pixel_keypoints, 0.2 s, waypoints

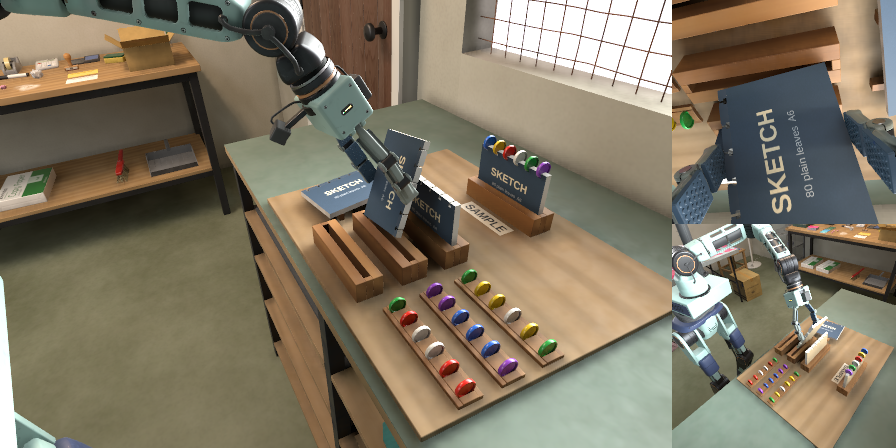R 79 -65 677, 55 65 53, -40 -35 85, 104. Base. Camera 457, -7 -82 -56

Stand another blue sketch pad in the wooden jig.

R492368499565455503527424496 B500500500
